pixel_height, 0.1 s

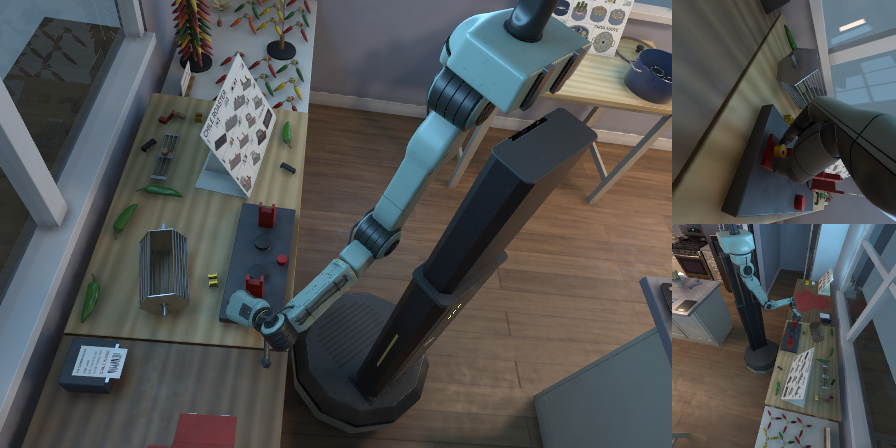R -54 1289 587, 18 82 55, -95 0 31, 10, tips 20 35 148, 21 75 150, 8 55 75, -13 52 68. Base. Camera 1352, 12 81 57, 99 -15 0

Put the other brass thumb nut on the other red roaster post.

R250307064500500500502t500499500i500501500m500500501r500499500 B500500500
